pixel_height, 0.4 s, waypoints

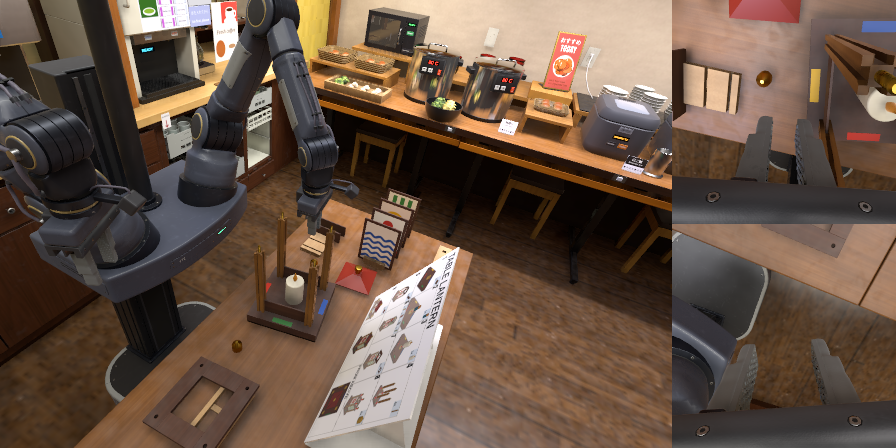R -336 460 427, 0 100 1, 0 1 -100, 42. L 9 582 733, 3 99 10, -35 11 -93, 18. Base. Camera 772, 7 61 79, 99 -11 0

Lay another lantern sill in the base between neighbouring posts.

R100265312 L318206142498510500500 B500500500
